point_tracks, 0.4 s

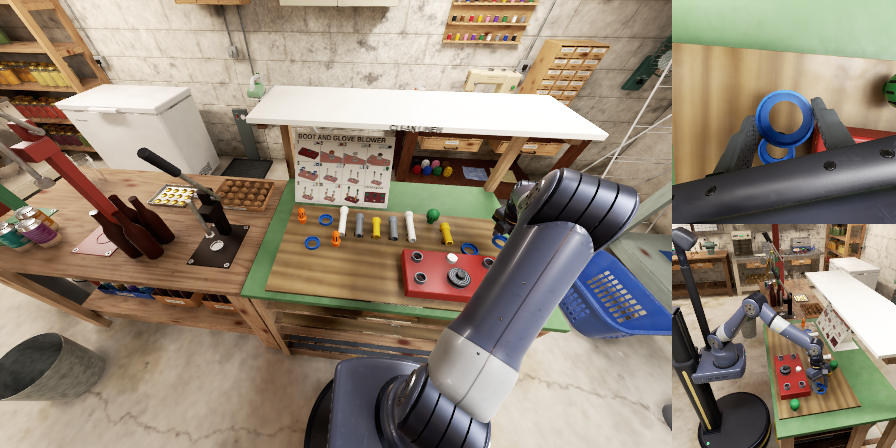R 569 55 768, 26 59 76, 26 72 -64, 57. Base. Camera 703, 0 -68 -73
0: (515.0, 217.6, 0.676)
1: (494.6, 230.7, 0.793)
2: (511.3, 248.0, 0.743)
base: (0.000, 0.000, 0.000)

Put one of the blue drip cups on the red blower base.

0: (516.3, 229.7, 0.612)
1: (504.3, 248.8, 0.711)
2: (509.1, 266.3, 0.667)
